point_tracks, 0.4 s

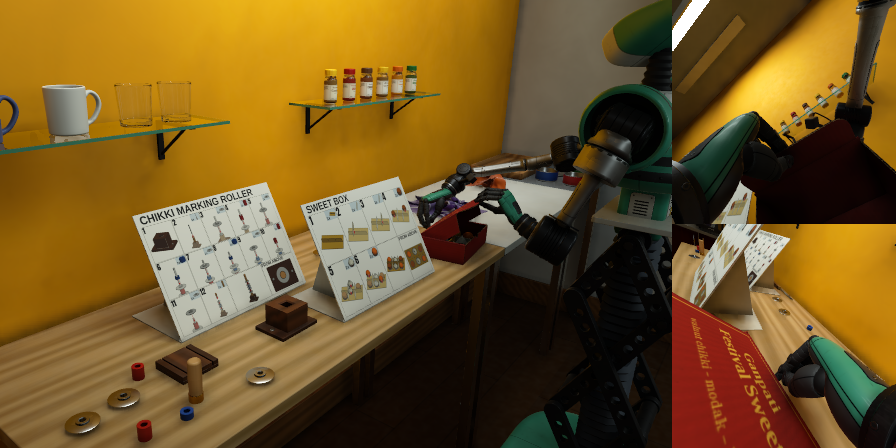R 311 5 1876, -16 99 -4, -96 -17 -21, 0, tips 13 57 118, 20 48 124, 3 48 124, -13 50 122, -28 53 109. L 453 -75 1753, -79 -8 61, 8 97 23, 0, tips 15 -38 124, 17 -51 125, 4 -50 124, -13 -50 122, -28 -53 109. Base. Camera 660, 3 -95 -32
0: (433.6, 189.0, 1.880)
1: (430.8, 224.9, 1.878)
2: (425.2, 223.9, 1.874)
3: (0.013, 0.057, 0.118)
4: (0.020, 0.048, 0.124)
5: (0.003, 0.048, 0.124)
6: (-0.013, 0.050, 0.122)
7: (-0.028, 0.053, 0.109)
10: (518.3, 201.2, 1.681)
11: (480.4, 202.2, 1.756)
12: (480.2, 195.9, 1.751)
13: (0.015, -0.038, 0.124)
14: (0.017, -0.051, 0.125)
15: (0.004, -0.050, 0.124)
16: (-0.013, -0.050, 0.122)
17: (-0.028, -0.053, 0.109)
base: (0.000, 0.000, 0.000)

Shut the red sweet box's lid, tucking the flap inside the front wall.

0: (433.5, 189.1, 1.880)
1: (430.7, 225.0, 1.878)
2: (425.2, 224.0, 1.874)
3: (0.018, 0.070, 0.110)
4: (0.019, 0.034, 0.118)
5: (0.004, 0.039, 0.121)
6: (-0.013, 0.046, 0.122)
7: (-0.028, 0.049, 0.109)
10: (515.7, 214.6, 1.694)
11: (478.0, 210.0, 1.765)
12: (478.6, 203.9, 1.759)
13: (0.018, -0.067, 0.111)
14: (0.020, -0.035, 0.118)
15: (0.004, -0.042, 0.120)
16: (-0.012, -0.044, 0.120)
17: (-0.027, -0.051, 0.109)
